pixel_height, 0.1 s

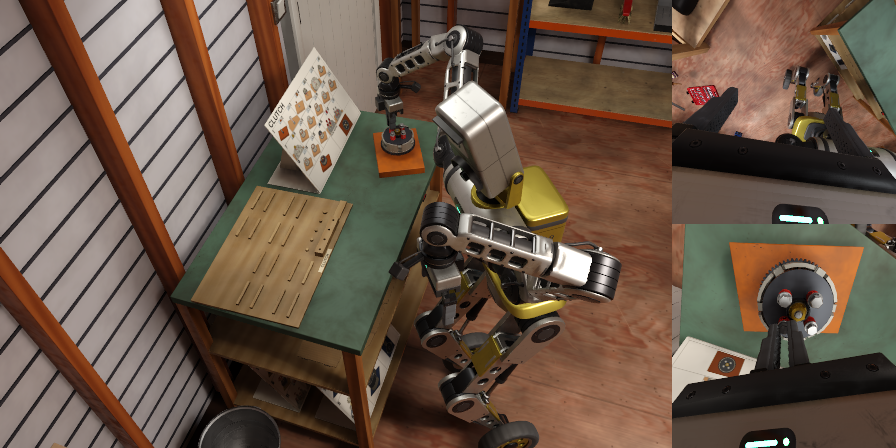R 43 1396 1657, 0 100 0, 31 0 -95, 11. L 93 1060 737, 0 100 0, -24 0 97, 110. Base. Camera 1527, -7 75 66, 100 10 0

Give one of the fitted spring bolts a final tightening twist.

R390123130500507500490 L436293466
